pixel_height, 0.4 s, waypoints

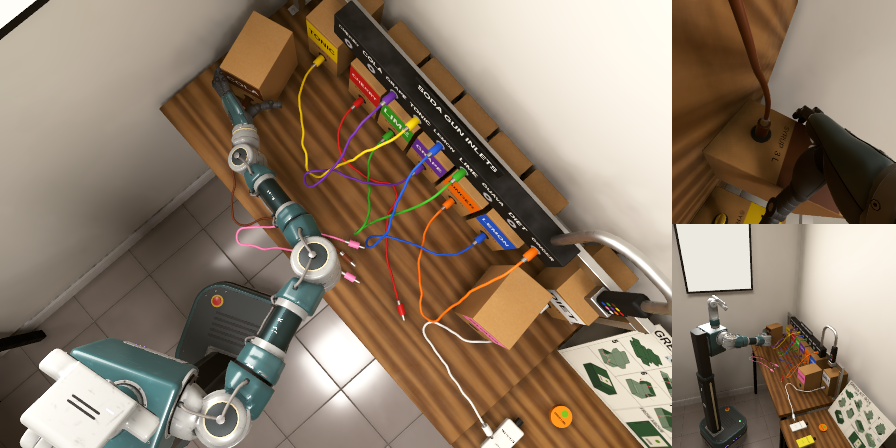R -200 1242 459, 47 27 84, -87 0 49, 96, tips 15 -36 106, 21 129 107, 4 131 109, -13 131 104, -30 124 85. Base. Camera 1338, 1 100 9, 100 -1 0

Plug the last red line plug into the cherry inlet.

R253084096500500500500t500500500i500500500m500500500r500500500l499502497 B500500500
